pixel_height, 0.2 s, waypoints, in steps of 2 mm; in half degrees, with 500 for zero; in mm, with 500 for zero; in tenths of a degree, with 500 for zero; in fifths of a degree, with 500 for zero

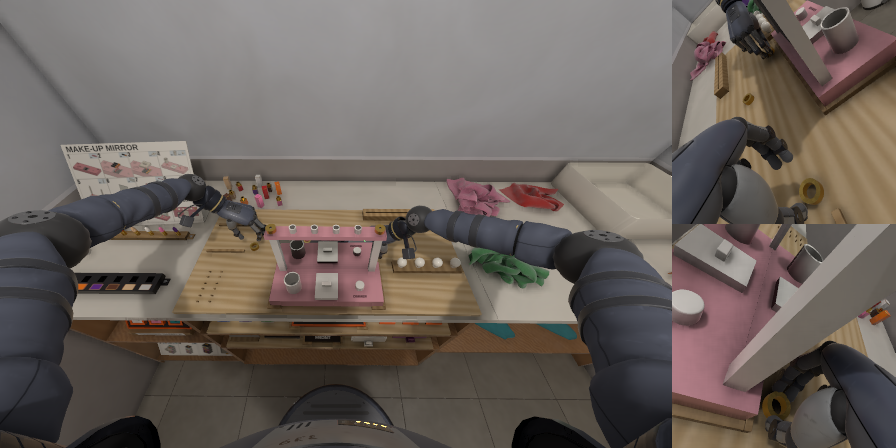R 115 625 420, -2 100 1, -97 -2 26, 22, tips 15 29 124, 23 66 125, 6 65 125, -9 40 62, -21 39 56. L -285 578 467, 2 100 1, -100 2 0, 44, tips 15 -18 124, 23 -76 125, 6 -77 125, -10 -40 66, -22 -39 60. Base. Head 0 48. Camera 1456, 0 74 67, 100 0 0

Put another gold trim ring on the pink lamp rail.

R370253420500501500486t501512496i499493498m500495498r499500497l500500498 L249235439500500500501t501500500i500500500m500500500r500500500l500500500
